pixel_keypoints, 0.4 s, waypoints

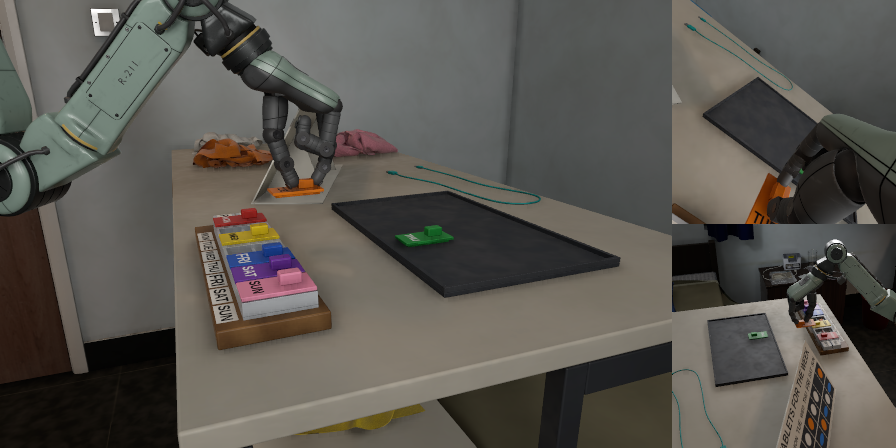R -45 -68 673, 1 96 29, 95 -10 31, 5, tips 19 40 149, 21 76 150, 8 54 76, -14 52 68. Base. Camera 230, -3 -96 -29

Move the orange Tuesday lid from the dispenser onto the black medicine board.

R552319585546443582558441579t502516495i502488497m500499500r500500500 B500500500
